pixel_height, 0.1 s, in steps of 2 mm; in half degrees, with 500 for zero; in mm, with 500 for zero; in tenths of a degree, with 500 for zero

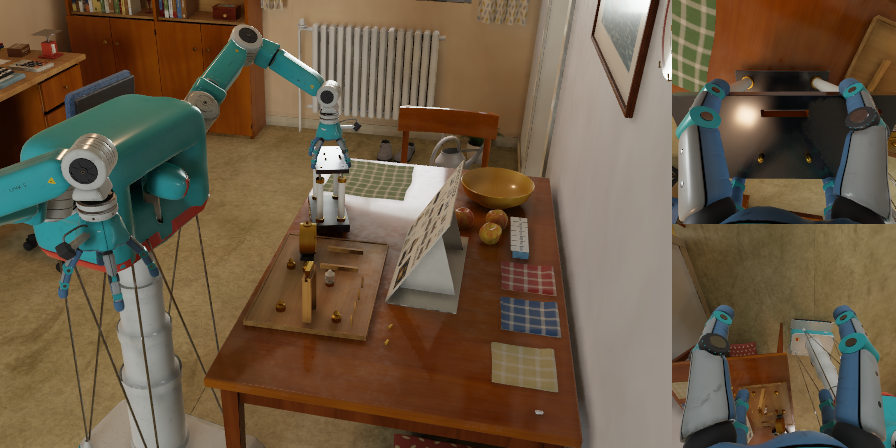R -362 638 960, -1 100 0, -45 -1 89, 126, tips 0 -73 123, 72 0 123, 0 72 123, -72 0 123. L -7 883 2037, 1 100 -2, 78 -3 -63, 126, tips 0 77 120, 76 0 120, 0 -77 120, -76 0 120. Base. Camera 1847, 1 48 88, 100 -2 0

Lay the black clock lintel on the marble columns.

R109280604 L328158483502500501499t501468507i459509506m504531507r531509507
